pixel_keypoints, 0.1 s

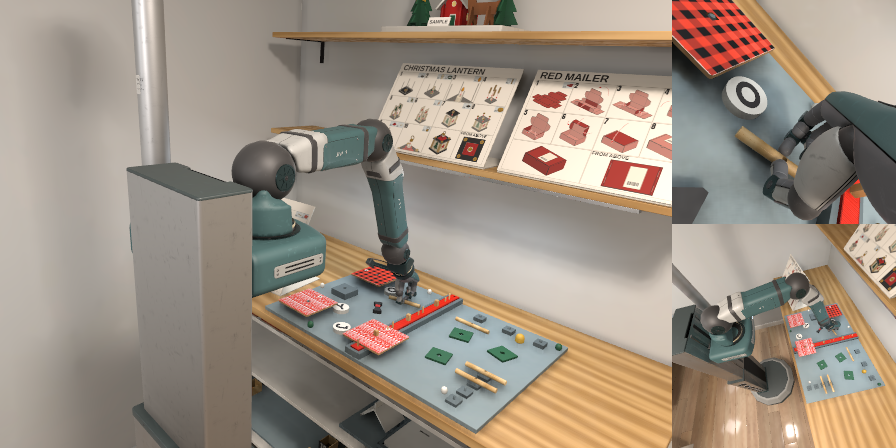R 211 243 1537, -6 95 31, 62 -21 75, 2, tips 18 34 106, 19 56 108, 6 45 64. Base. Camera 1582, 5 -95 -30

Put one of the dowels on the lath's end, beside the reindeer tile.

R571556497566610499569609495t501502499i501497498m500500500 B500500500
